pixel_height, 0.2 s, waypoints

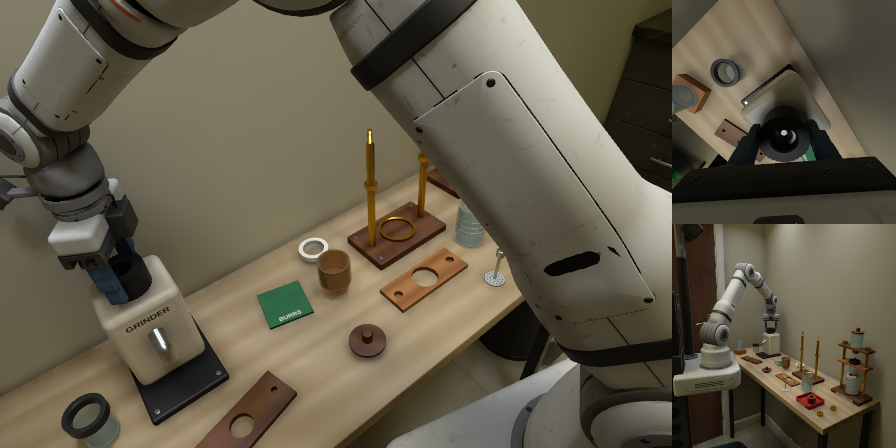R -314 414 396, -1 100 0, -10 0 99, 58. Camera 608, -5 65 76, 100 7 0

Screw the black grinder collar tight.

R123275195500514500490
